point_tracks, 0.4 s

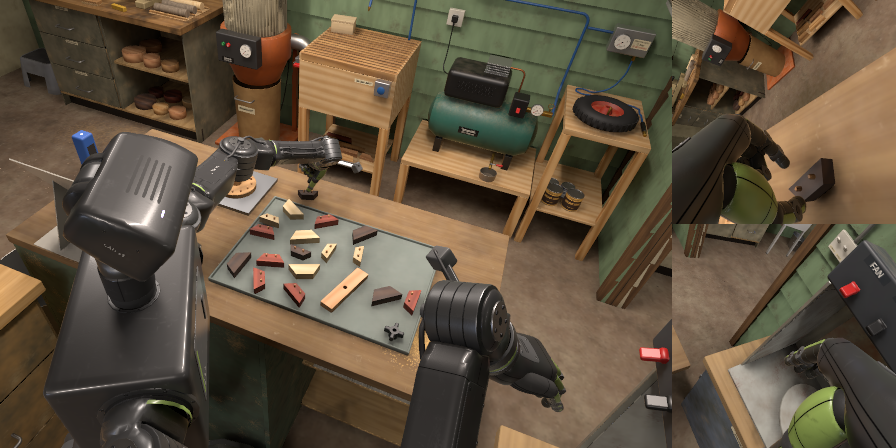R 211 216 619, -7 74 67, 98 -7 19, 96, tips 15 -12 123, 21 106 124, 4 106 125, -13 107 122, -28 104 102. L -85 -129 1524, -41 70 59, 0 64 -76, 19, tips 15 -23 124, 15 -71 126, 6 -44 74, -10 -40 66, -21 -39 59. Base. Camera 991, 7 -74 -67
0: (526.9, 334.2, 0.539)
1: (454.1, 393.3, 0.609)
2: (535.1, 381.1, 0.630)
3: (0.015, -0.012, 0.123)
4: (0.021, 0.106, 0.124)
5: (0.004, 0.106, 0.125)
6: (-0.013, 0.107, 0.122)
7: (-0.028, 0.104, 0.102)
10: (323.3, 153.8, 1.453)
11: (308.5, 186.5, 1.509)
12: (309.0, 179.5, 1.539)
13: (0.015, -0.023, 0.124)
14: (0.015, -0.071, 0.126)
15: (0.006, -0.044, 0.074)
16: (-0.010, -0.040, 0.066)
17: (-0.021, -0.039, 0.059)
base: (0.000, 0.000, 0.000)

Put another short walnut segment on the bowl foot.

0: (527.4, 334.2, 0.539)
1: (454.6, 393.3, 0.609)
2: (535.4, 381.2, 0.631)
10: (323.0, 162.2, 1.473)
11: (308.4, 194.0, 1.529)
12: (308.9, 187.0, 1.558)
16: (-0.010, -0.040, 0.065)
